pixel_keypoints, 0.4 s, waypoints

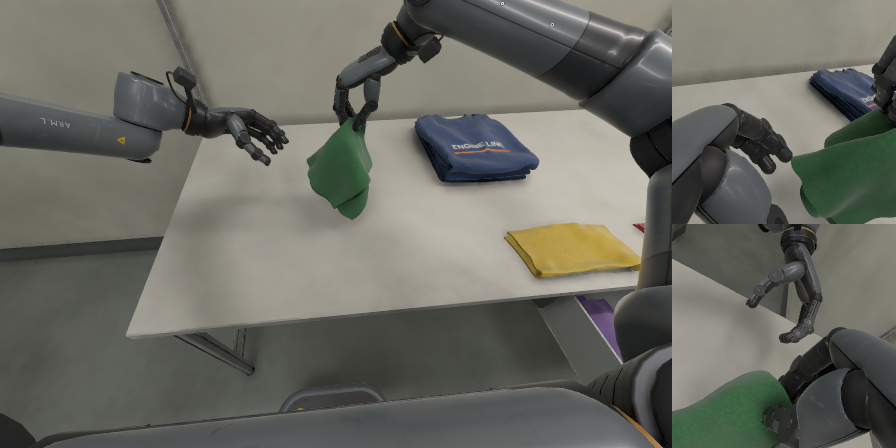R 38 -205 513, -2 65 76, -99 -14 10, 0, tips 25 44 121, 25 62 126, 6 57 126, -13 50 121. L -135 -159 536, 72 61 34, -24 67 -70, 62, tips 17 -7 124, 27 -86 125, 6 -86 124, -16 -86 121. Base. Head -5 52. Camera 1365, 0 -61 -79

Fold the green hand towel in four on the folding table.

R522245504522347505513347501t499533480i498472487m500486492r500500500 L393317501431397489450370499t500499500i500500500m500500500r500500500 B500500500
